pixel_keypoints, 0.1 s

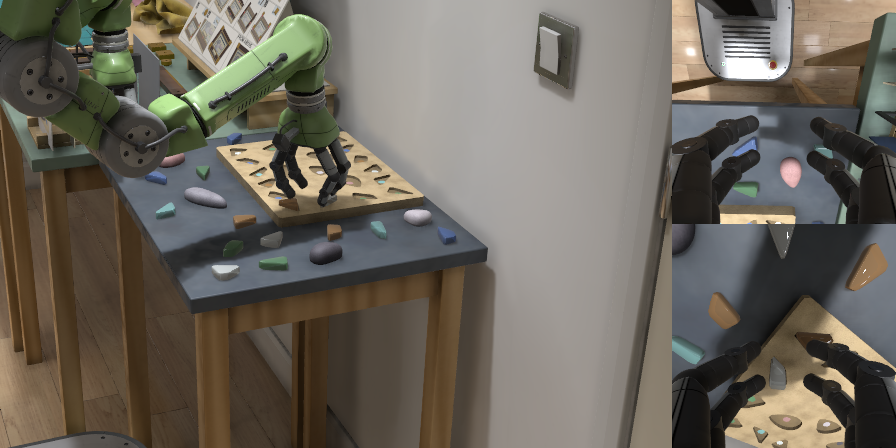R -39 -56 1807, 4 85 53, -88 -22 42, 41, tips 18 -29 147, 18 29 147, -18 27 147, -18 -27 147. L -380 -161 1945, -1 91 42, -40 -39 83, 47, tips 18 32 147, 18 -31 147, -18 -31 147, -18 31 147. Base. Camera 757, 2 -91 -42

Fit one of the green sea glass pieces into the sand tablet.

R447360475466468475434459472t500500500i500500500m500500500r500499500 L276261500277351501286371499i500500500m500500500r500500500 B500500500
